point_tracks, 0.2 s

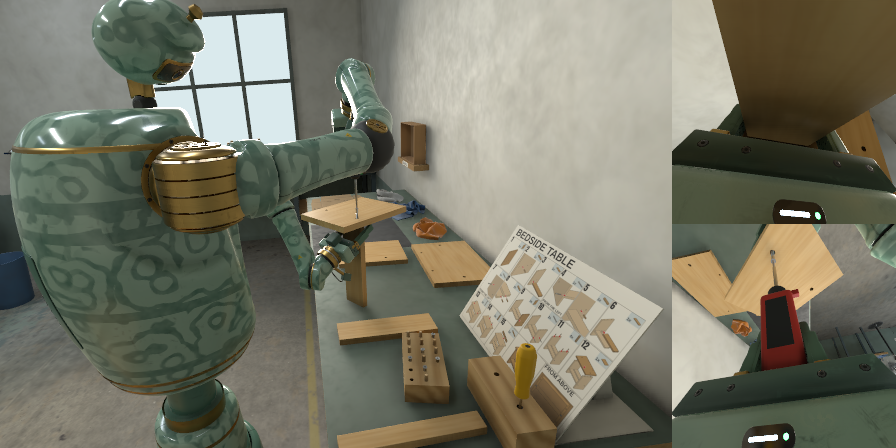R 48 -202 1035, 1 67 74, -99 9 -7, 42. L 68 5 1125, 64 -67 38, -65 -20 73, 76. Base. Camera 1443, -7 -94 -32
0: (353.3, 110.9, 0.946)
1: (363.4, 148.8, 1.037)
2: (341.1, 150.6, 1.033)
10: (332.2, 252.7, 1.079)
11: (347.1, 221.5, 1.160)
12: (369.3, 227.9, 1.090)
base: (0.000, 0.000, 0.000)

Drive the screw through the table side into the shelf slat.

0: (353.4, 113.2, 0.948)
1: (361.6, 150.9, 1.039)
2: (343.1, 152.4, 1.036)
10: (332.0, 253.0, 1.080)
11: (348.0, 221.9, 1.156)
12: (367.9, 227.9, 1.094)
base: (0.000, 0.000, -0.001)
